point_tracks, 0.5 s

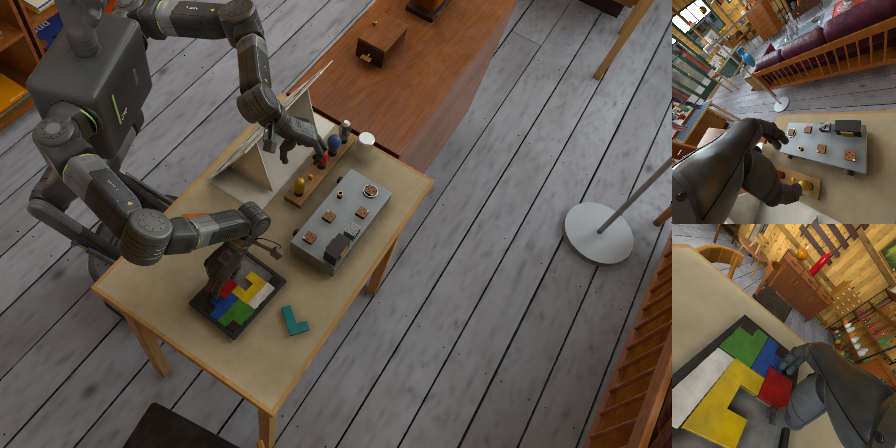R -304 163 1572, -23 53 81, -58 60 -56, 57, tips 15 9 124, 24 82 125, 6 82 125, -10 42 56, -22 42 51. L -88 -163 1459, -10 50 86, -98 7 -16, 61, tips 15 -9 124, 24 -85 125, 6 -85 126, -10 -41 66, -21 -39 59. Base. Camera 1495, 10 -50 -86
0: (225.9, 262.1, 1.475)
1: (232.1, 274.2, 1.594)
2: (212.4, 293.0, 1.551)
3: (0.015, 0.009, 0.124)
4: (0.024, 0.082, 0.125)
5: (0.006, 0.082, 0.125)
6: (-0.010, 0.042, 0.056)
7: (-0.022, 0.042, 0.051)
10: (302.5, 127.4, 1.355)
11: (283.7, 158.9, 1.452)
12: (315.9, 157.2, 1.465)
13: (0.015, -0.009, 0.124)
14: (0.024, -0.085, 0.125)
15: (0.006, -0.085, 0.126)
16: (-0.010, -0.041, 0.066)
17: (-0.021, -0.039, 0.059)
base: (0.000, 0.000, 0.000)

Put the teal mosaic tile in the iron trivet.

0: (229.6, 261.7, 1.457)
1: (237.0, 272.2, 1.578)
2: (217.5, 294.4, 1.533)
3: (0.015, 0.007, 0.124)
4: (0.024, 0.087, 0.125)
5: (0.006, 0.087, 0.125)
6: (-0.010, 0.041, 0.062)
7: (-0.021, 0.040, 0.057)
10: (302.5, 127.3, 1.355)
11: (283.6, 158.9, 1.452)
12: (315.9, 157.2, 1.465)
